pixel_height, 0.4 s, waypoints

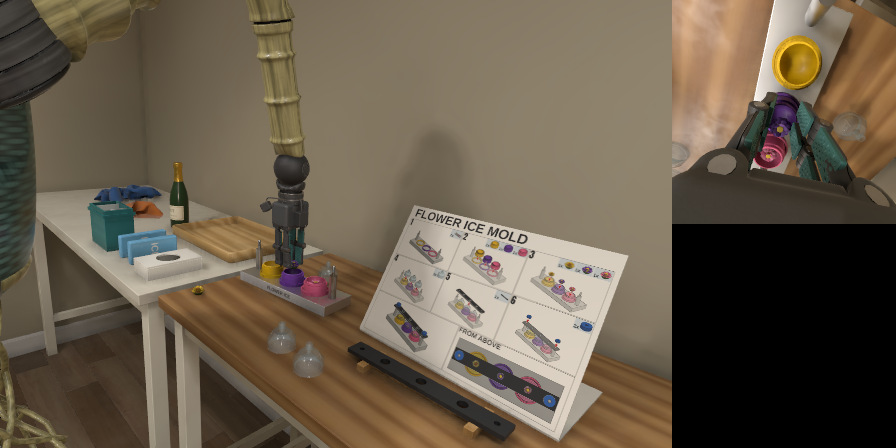R -101 359 1044, 0 100 1, 65 -1 76, 29. Base. Camera 451, 1 25 97, 100 -6 0

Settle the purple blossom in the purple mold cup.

R288261079500500500499 B500500500
